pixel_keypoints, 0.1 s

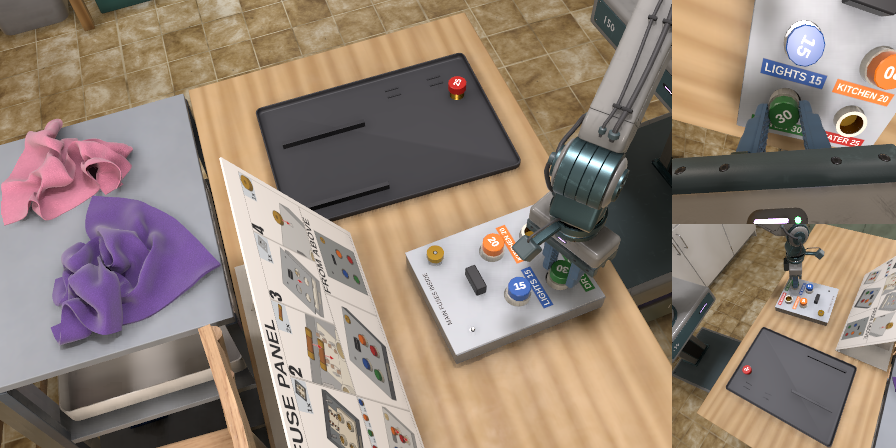R 319 64 1044, 11 55 83, -64 -59 49, 31. Camera 999, -11 -55 -83

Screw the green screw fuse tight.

R737495501727575507721556494
